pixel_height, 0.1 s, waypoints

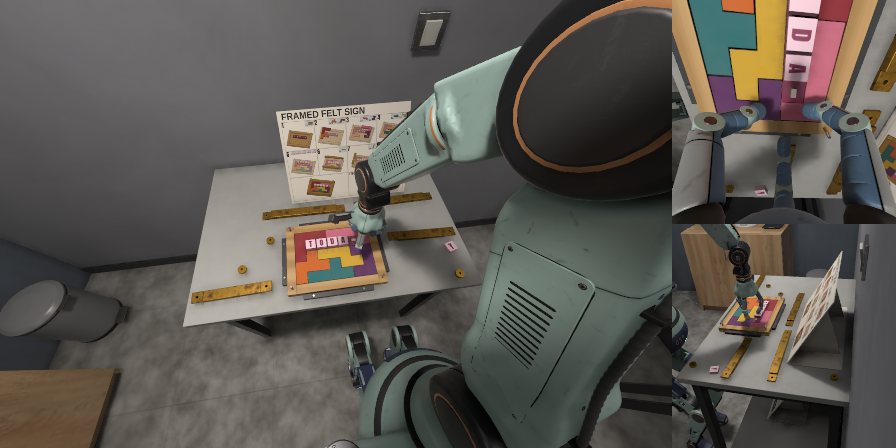R 79 583 325, -2 100 1, 31 -1 95, 48, tips 0 -32 146, 28 16 147, -28 16 146. Base. Camera 656, 0 85 53, 100 0 0

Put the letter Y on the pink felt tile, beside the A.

R418235073500488499499t500501500i500500500m500500500 B500500500
